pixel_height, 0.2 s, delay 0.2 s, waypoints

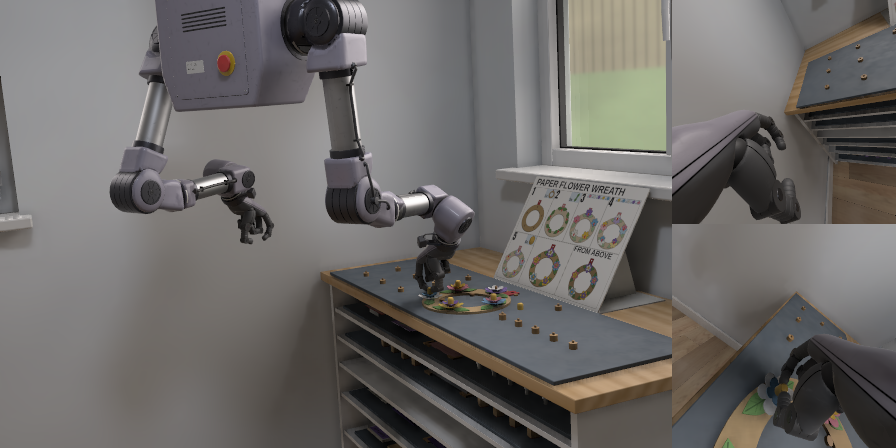R 196 484 1875, 0 100 0, -37 0 93, 2, tips 15 33 108, 22 56 110, 5 45 63, -12 43 55, -28 40 51. L -238 370 2083, 0 100 0, -49 0 -87, 23, tips 15 -20 108, 23 -73 109, 5 -43 74, -11 -40 66, -27 -37 59. Base. Camera 519, -1 16 99, 100 7 0

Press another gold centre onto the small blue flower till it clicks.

R430295026500500500499t503512495i499488492m500500500r500500500l500500500 L255242148500502499499t500500500i500500500m500500500r500500499l500500500 B500500499
